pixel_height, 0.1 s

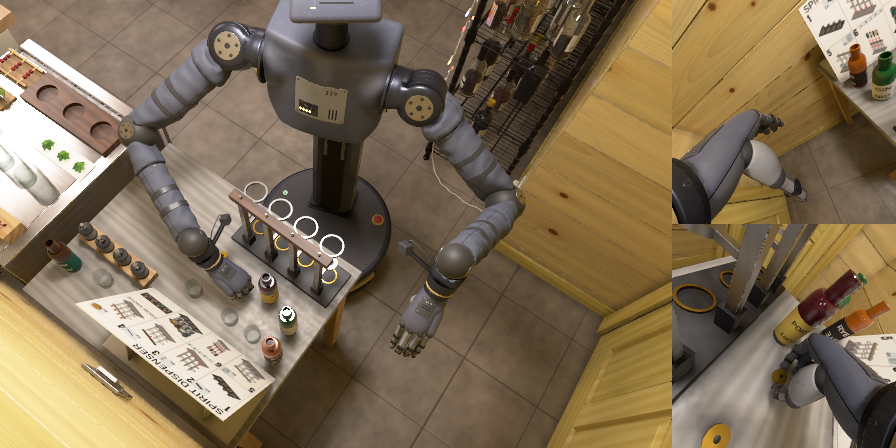R -198 1448 476, 0 100 0, 85 0 -53, 15, tips 15 26 124, 15 68 126, 6 43 74, -10 40 66, -22 39 60. L 218 1221 314, 0 100 0, 53 0 85, 96, tips 15 12 123, 21 -106 124, 4 -106 125, -13 -107 122, -28 -104 102. Base. Camera 1463, 4 91 42, 100 -4 0

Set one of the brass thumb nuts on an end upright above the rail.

R239284016500500500494t500504500i500495500m500500500r500500500l500500500 B500500500
